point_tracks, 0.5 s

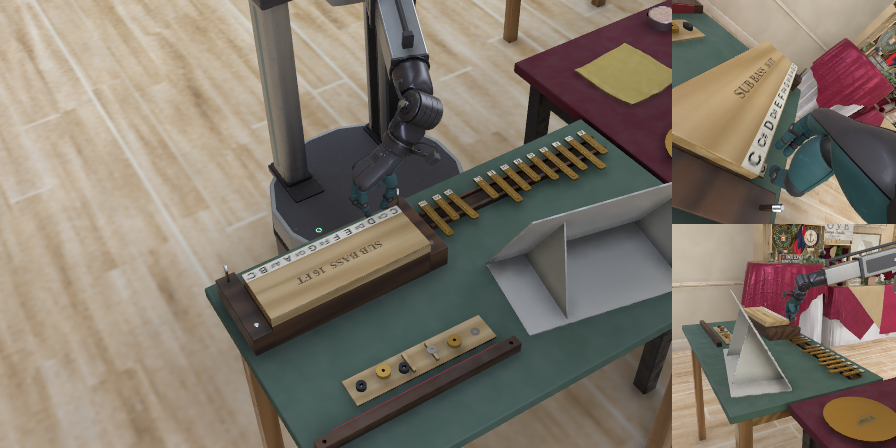R 80 -36 1795, 7 70 71, -92 31 -22, 22, tips 15 29 122, 24 67 123, 6 66 123, -8 32 79, -18 32 70. Base. Camera 1334, -7 -70 -71
0: (371.6, 161.9, 1.710)
1: (383.3, 202.5, 1.800)
2: (364.5, 208.9, 1.791)
3: (0.015, 0.029, 0.122)
4: (0.024, 0.067, 0.123)
5: (0.006, 0.066, 0.123)
6: (-0.008, 0.032, 0.079)
7: (-0.018, 0.032, 0.070)
base: (0.000, 0.000, 0.000)

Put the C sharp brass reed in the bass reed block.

0: (373.6, 135.7, 1.710)
1: (384.3, 177.9, 1.800)
2: (367.4, 183.5, 1.791)
3: (0.015, 0.032, 0.122)
4: (0.023, 0.065, 0.123)
5: (0.006, 0.064, 0.123)
6: (-0.008, 0.032, 0.078)
7: (-0.018, 0.032, 0.071)
